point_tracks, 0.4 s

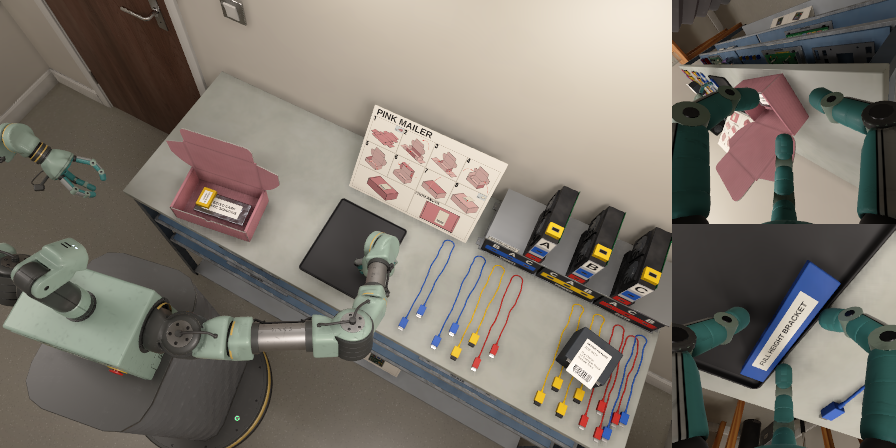R 120 160 1541, 0 41 91, 89 42 -19, 67, tips 0 -42 146, 35 22 146, -36 21 147. L -720 -114 1517, 67 51 53, -65 7 75, 50, tips 0 33 147, 28 -16 146, -28 -16 146. Base. Camera 1492, 0 -41 -91
0: (377.6, 262.5, 1.431)
1: (361.8, 269.6, 1.549)
2: (387.7, 282.3, 1.532)
3: (0.000, -0.042, 0.146)
4: (0.035, 0.022, 0.146)
5: (-0.036, 0.021, 0.147)
10: (54.9, 161.6, 1.453)
11: (90.3, 186.3, 1.543)
12: (97.2, 183.3, 1.491)
13: (0.000, 0.033, 0.147)
14: (0.028, -0.016, 0.146)
15: (-0.028, -0.016, 0.146)
base: (0.000, 0.000, 0.000)

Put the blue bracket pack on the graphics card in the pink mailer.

0: (377.0, 263.0, 1.436)
1: (361.2, 270.3, 1.553)
2: (386.9, 282.8, 1.537)
4: (0.036, 0.020, 0.146)
5: (-0.036, 0.020, 0.147)
10: (55.1, 161.5, 1.453)
11: (90.5, 186.2, 1.544)
12: (97.4, 183.3, 1.491)
14: (0.029, -0.017, 0.146)
15: (-0.029, -0.016, 0.146)
